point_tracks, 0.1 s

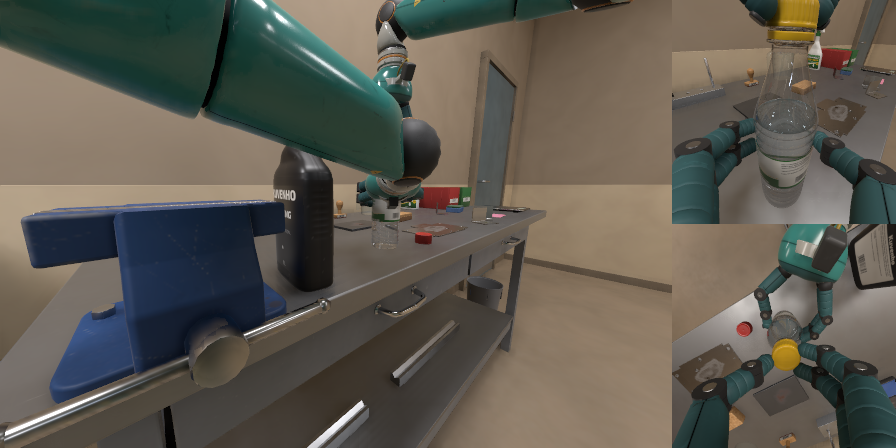R 113 -166 482, -1 98 18, -97 3 -23, 21, tips 0 -19 145, 12 22 147, -12 17 146. L 109 -56 487, 12 10 99, 99 3 -13, 53, tips 0 36 145, 12 -34 146, -12 -34 146. Camera 141, 0 -98 -17
0: (390.3, 84.9, 0.460)
1: (396.1, 146.3, 0.486)
2: (378.6, 145.5, 0.477)
3: (0.000, -0.019, 0.145)
4: (0.012, 0.022, 0.147)
5: (-0.012, 0.017, 0.146)
10: (392.4, 181.2, 0.369)
11: (402.5, 197.4, 0.483)
12: (368.2, 196.8, 0.492)
13: (0.000, 0.036, 0.145)
14: (0.012, -0.034, 0.146)
15: (-0.012, -0.034, 0.146)

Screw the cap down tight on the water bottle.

0: (390.4, 86.4, 0.461)
1: (393.7, 147.5, 0.484)
2: (381.9, 147.2, 0.481)
3: (0.000, 0.005, 0.134)
4: (0.012, 0.001, 0.140)
5: (-0.012, 0.001, 0.140)
10: (392.5, 181.1, 0.369)
11: (399.0, 197.3, 0.484)
12: (371.5, 196.8, 0.492)
13: (0.000, 0.013, 0.139)
14: (0.012, -0.015, 0.142)
15: (-0.012, -0.014, 0.142)
